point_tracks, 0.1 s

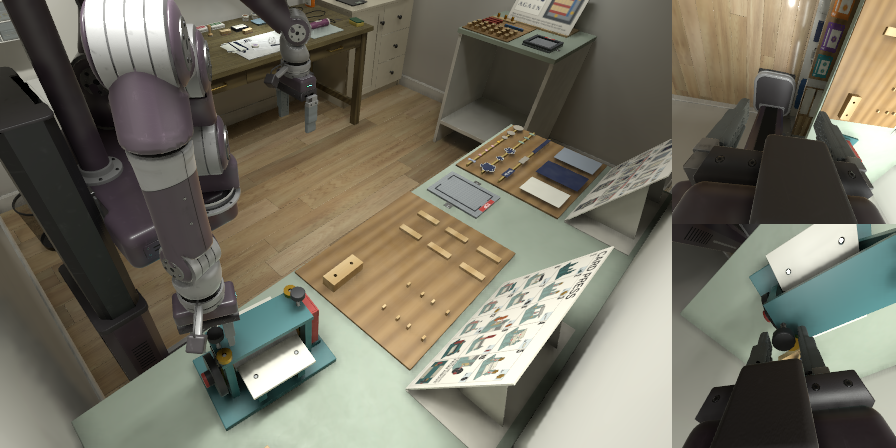R -212 204 720, -4 73 68, 95 -19 26, 39. L -101 -271 1050, -5 72 69, 70 52 -49, 94. Base. Camera 1679, 5 -72 -69
0: (202.9, 297.3, 0.638)
1: (197.6, 342.9, 0.712)
2: (232.0, 334.1, 0.728)
10: (295.0, 72.5, 0.968)
11: (310.6, 126.8, 1.022)
12: (281.7, 109.6, 1.078)
base: (0.000, 0.000, 0.000)

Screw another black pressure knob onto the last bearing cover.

0: (205.3, 298.1, 0.637)
1: (198.0, 345.4, 0.708)
2: (234.7, 333.6, 0.729)
10: (294.8, 72.6, 0.965)
11: (310.5, 127.0, 1.020)
12: (281.6, 109.7, 1.076)
